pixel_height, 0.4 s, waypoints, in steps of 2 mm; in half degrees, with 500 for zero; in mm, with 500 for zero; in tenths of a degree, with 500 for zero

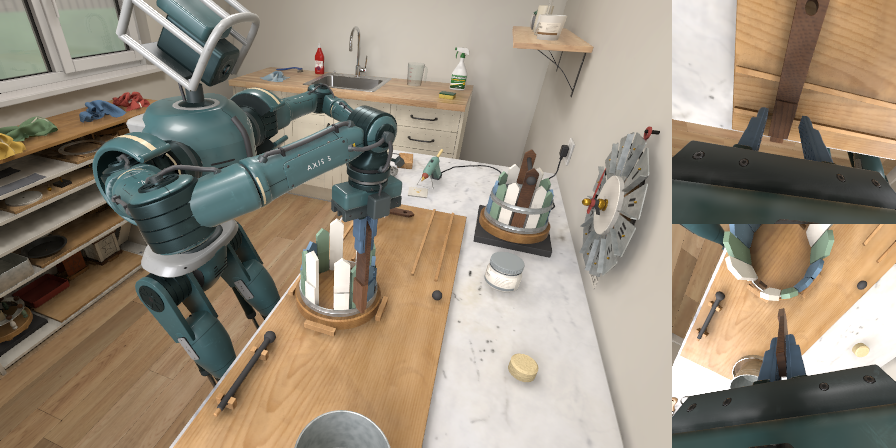R 56 388 563, 0 100 0, 87 0 49, 8. L 120 583 1111, 0 100 0, -36 0 -93, 43. Base. Camera 1501, 1 53 85, 100 -2 0

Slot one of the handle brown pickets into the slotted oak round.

R324240550500426500493 L369197459500501500500 B500500500
